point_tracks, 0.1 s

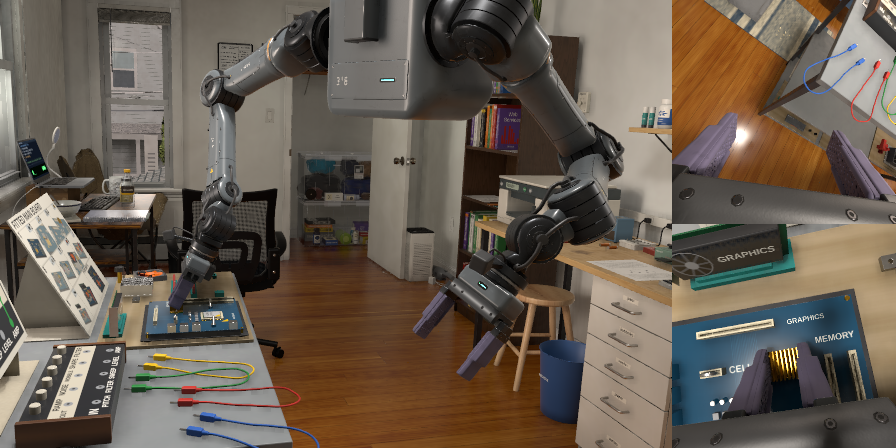R -380 181 1498, -49 87 4, -25 -18 95, 29. L 160 184 931, -62 79 5, -50 -44 74, 94. Camera 517, 3 -98 -18
0: (199.1, 255.4, 1.493)
1: (174.9, 302.5, 1.475)
2: (174.8, 296.4, 1.521)
10: (494.8, 284.4, 0.925)
11: (420.2, 326.3, 0.973)
12: (469.2, 371.7, 0.888)

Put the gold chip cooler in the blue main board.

0: (198.8, 257.9, 1.494)
1: (174.5, 303.0, 1.490)
2: (174.5, 300.5, 1.509)
10: (495.0, 284.4, 0.925)
11: (420.5, 326.3, 0.973)
12: (469.5, 371.7, 0.888)
